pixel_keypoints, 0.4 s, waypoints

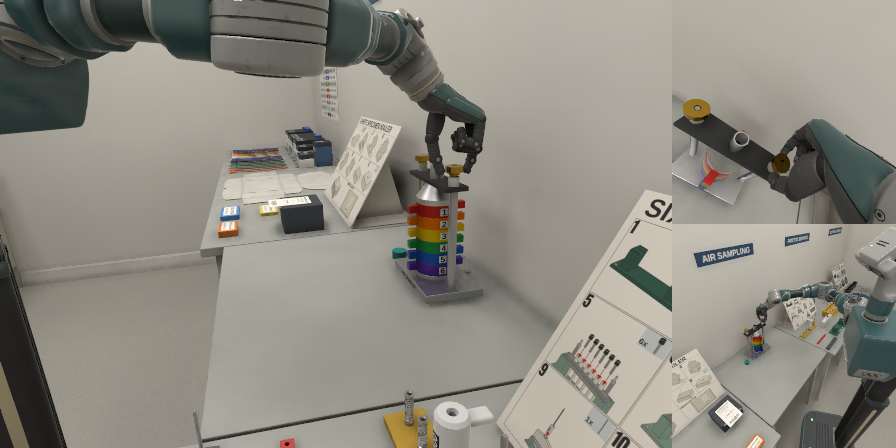R 197 -96 730, 6 95 31, 98 -11 16, 18, tips 18 24 124, 15 70 125, 6 45 69, -10 42 62, -21 41 56. Base. Camera 388, -5 -95 -31

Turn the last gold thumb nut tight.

R618301499609414501625411498t480508499i518492499m500500499r500500500l500500500 B500500500
